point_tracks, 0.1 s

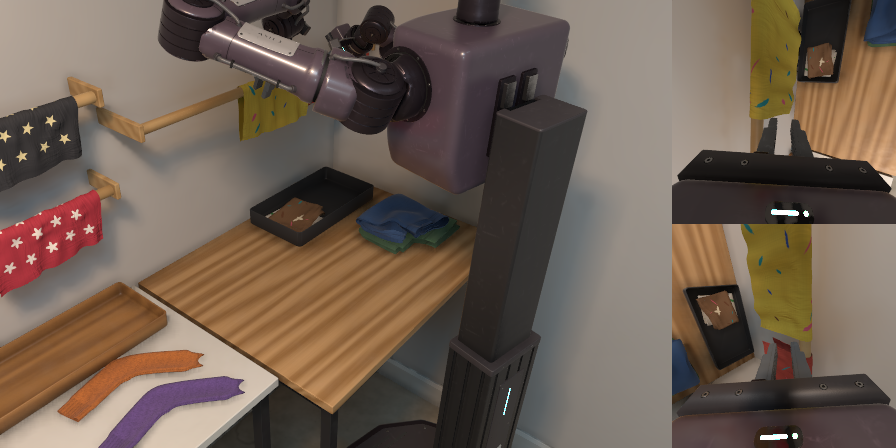R -27 -389 1588, -58 29 76, -50 -86 -5, 19. L -168 -309 1442, -29 46 84, 66 73 -17, 19. Base. Camera 1822, 3 -84 -54
0: (353.0, 43.8, 1.496)
1: (328.2, 74.8, 1.589)
2: (320.4, 61.2, 1.587)
10: (272.6, 51.1, 1.342)
11: (266.9, 93.3, 1.439)
12: (256.1, 81.5, 1.446)
base: (0.000, 0.000, 0.000)

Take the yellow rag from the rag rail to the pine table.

0: (349.4, 32.5, 1.493)
1: (323.8, 63.4, 1.585)
2: (316.1, 49.7, 1.582)
10: (267.4, 36.3, 1.338)
11: (263.5, 81.2, 1.433)
12: (252.2, 70.1, 1.441)
